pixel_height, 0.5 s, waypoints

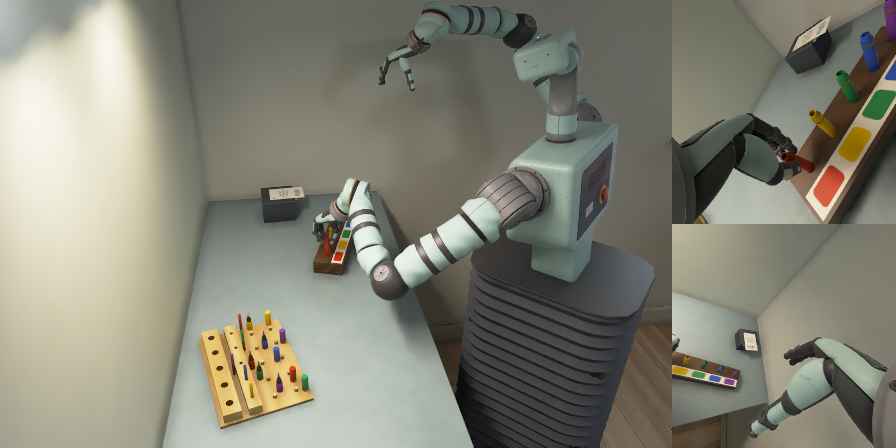R 158 439 1477, 0 100 0, -78 0 63, 81, tips 13 -10 103, 18 89 104, 3 90 105. L -41 844 1330, 0 100 0, 90 0 -43, 8, tips 13 -26 104, 21 -47 106, 5 -47 105. Base. Camera 934, -1 51 86, 100 2 0

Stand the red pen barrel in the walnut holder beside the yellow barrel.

R396083496 L326238094500500500509t500505500i500495500m500496500 B500500500
